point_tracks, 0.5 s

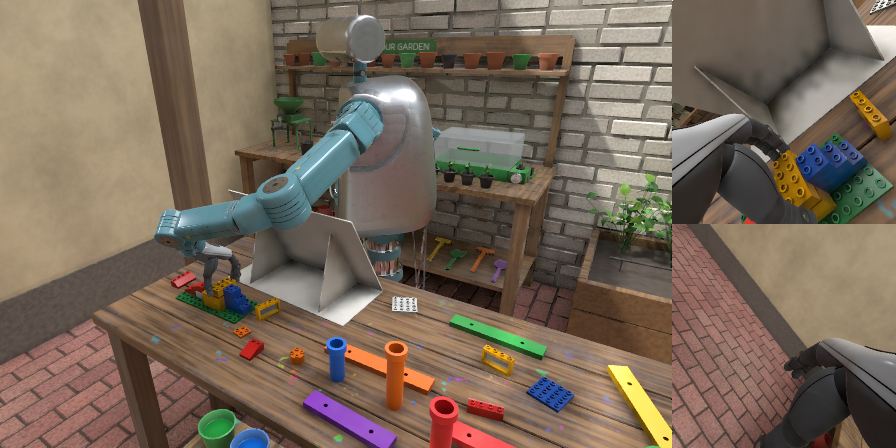R 99 -353 1908, 3 92 40, -94 -11 31, 96, tips 15 -12 123, 21 106 124, 4 106 125. L -295 156 1130, 2 92 40, -53 35 -77, 70, tips 15 -4 124, 24 -89 126, 6 -89 125. Base. Camera 654, -2 -92 -40
0: (357.2, 115.2, 1.860)
1: (370.2, 143.6, 1.890)
2: (344.9, 142.3, 1.926)
3: (0.015, -0.012, 0.123)
4: (0.021, 0.106, 0.124)
5: (0.004, 0.106, 0.125)
10: (215.5, 241.5, 1.082)
11: (208.6, 291.1, 1.095)
12: (234.0, 275.3, 1.165)
13: (0.015, -0.004, 0.124)
14: (0.024, -0.089, 0.126)
15: (0.006, -0.089, 0.125)
base: (0.000, 0.000, 0.000)

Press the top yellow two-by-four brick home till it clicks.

0: (357.2, 115.3, 1.860)
1: (370.2, 143.6, 1.890)
2: (344.9, 142.3, 1.926)
10: (215.0, 234.2, 1.076)
11: (208.2, 284.1, 1.089)
12: (233.5, 268.8, 1.158)
14: (0.024, -0.088, 0.126)
